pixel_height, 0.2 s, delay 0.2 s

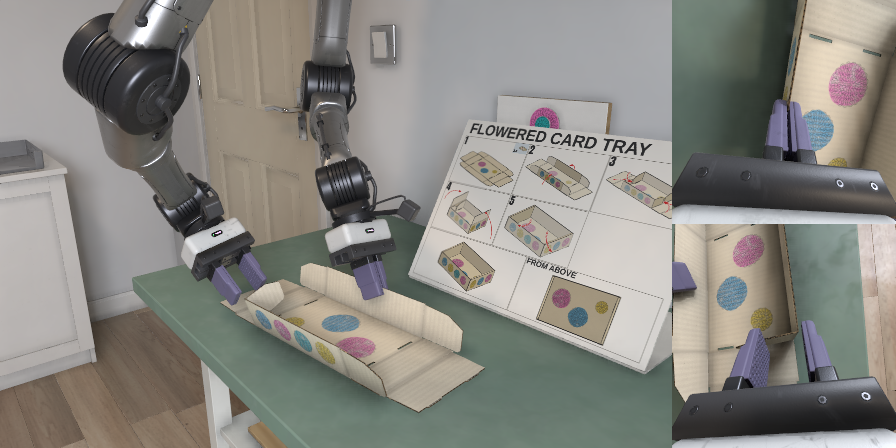R -149 355 820, 58 64 -50, -73 14 -67, 36. L 46 372 830, 25 86 -45, -73 -14 -67, 1. Base. Camera 417, -1 30 95, 100 3 0

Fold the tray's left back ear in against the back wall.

R262282094513497512498 L374289045500500500499
